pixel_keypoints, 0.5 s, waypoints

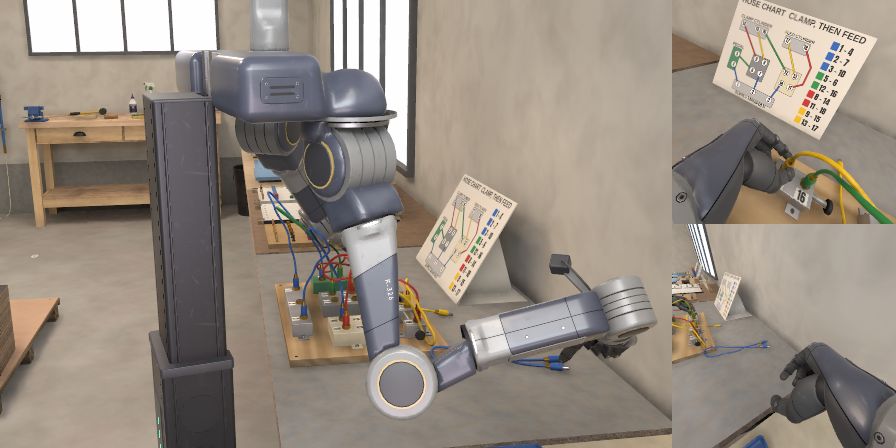R 373 199 1168, -32 67 67, 70 -32 64, 14, tips 15 27 124, 15 67 125, 6 44 74, -10 41 66, -22 39 60. L 141 120 1918, 55 76 -35, -64 10 -77, 2, tips 13 -34 125, 20 -57 126, 7 -46 63, -10 -43 56, -22 -42 50. Base. Camera 1524, -1 -97 -25

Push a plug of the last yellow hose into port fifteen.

R777619500729692502738680499t500500500i500500500m500500500r500500499l500499499 L527520501551572502554571499t506463482i503535480r500500500l500500501 B500500500
